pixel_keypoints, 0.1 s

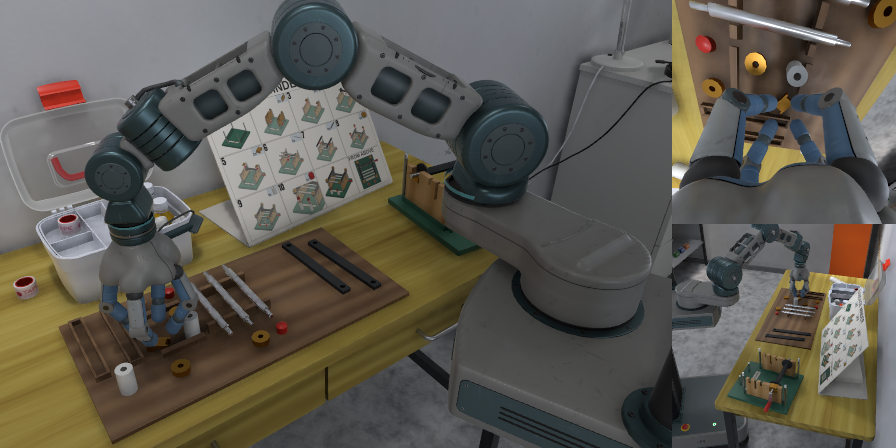R -273 150 844, 0 85 52, 5 52 -85, 32, tips 0 -25 158, 26 0 157, 0 25 157, -26 0 158. Base. Camera 624, 0 -85 -52

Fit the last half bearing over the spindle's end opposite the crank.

R304551502322633499316665504t500503500i497500500m500498500r503500500 B500500500
